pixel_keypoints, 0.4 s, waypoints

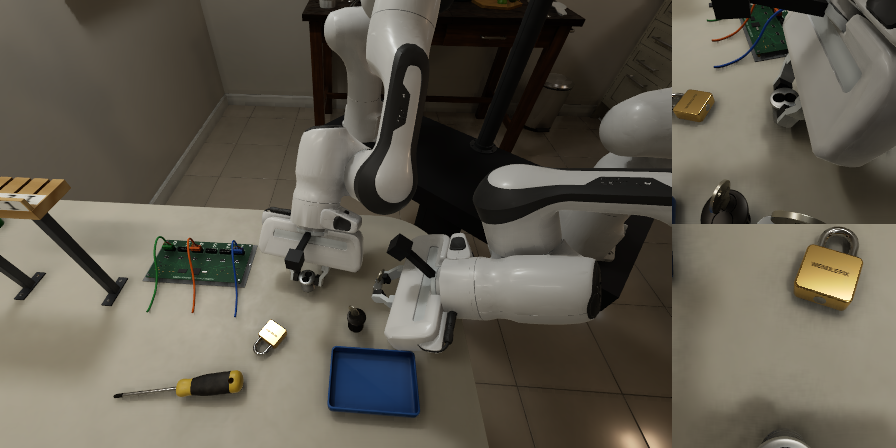R -56 103 612, -13 96 23, -97 -18 18, 33. L 81 107 533, -81 10 58, 36 -69 63, 25. Camera 1356, 0 -68 -74

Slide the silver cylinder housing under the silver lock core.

R481489498483582497462575496 L618593500549579494544604506
